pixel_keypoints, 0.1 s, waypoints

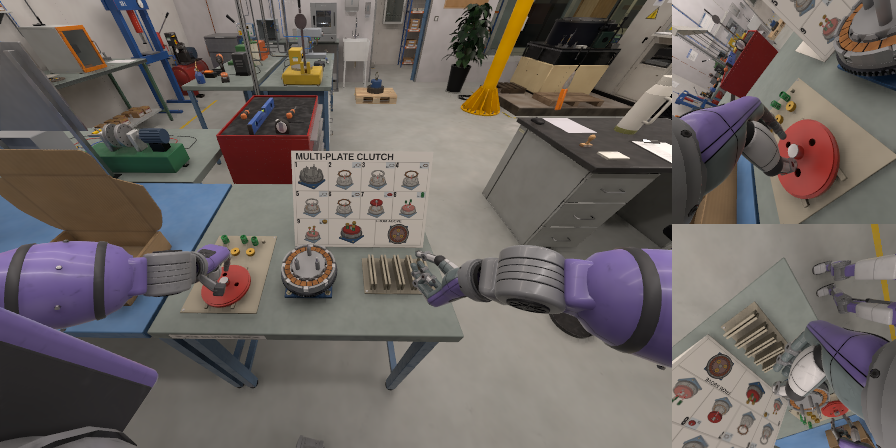R 185 91 500, -38 -38 85, -3 92 40, 14, tips 14 23 124, 24 50 125, 7 52 125, -10 43 56. L -304 138 596, -22 66 72, -10 72 -69, 22, tips 15 -21 125, 15 -72 125, 6 -43 74, -10 -40 66. Base. Head 14 45. Camera 1437, 0 -71 -70

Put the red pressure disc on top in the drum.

R628613500583548497580571502t500500500i500500501m500500500r500499501 L380542518383592512391568520t500500500i499500500m500499500r500500500 B500500500 E500497
